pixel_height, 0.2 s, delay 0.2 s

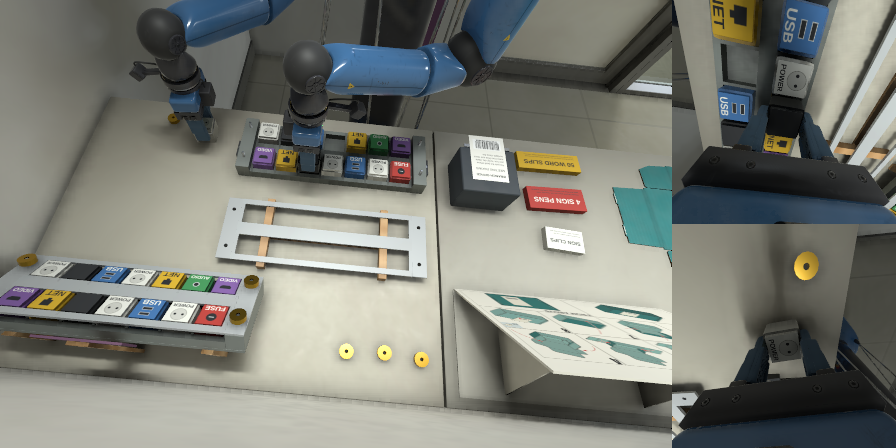R -264 612 507, 0 100 0, -2 0 100, 44. L -22 586 418, 0 100 0, -8 0 -100, 44. Base. Camera 644, 5 91 41, 100 -6 0

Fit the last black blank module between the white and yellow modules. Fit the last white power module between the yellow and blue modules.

R203125032500500500489 L309157049500500500489 B500500500
